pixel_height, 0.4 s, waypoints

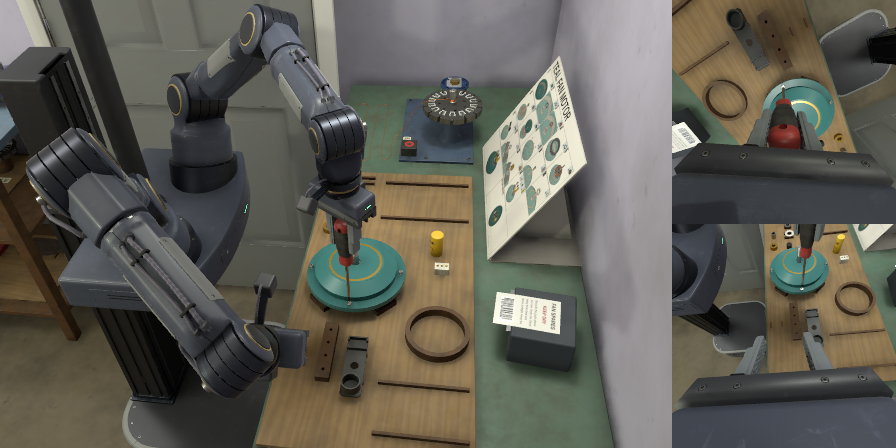R -129 746 594, 12 71 70, 99 0 -16, 50. L -33 749 804, 0 100 0, -75 0 66, 33. Base. Camera 958, -4 66 75, 100 6 0

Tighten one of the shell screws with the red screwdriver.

R282337212500500500500 L343240210500397500467 B500500500
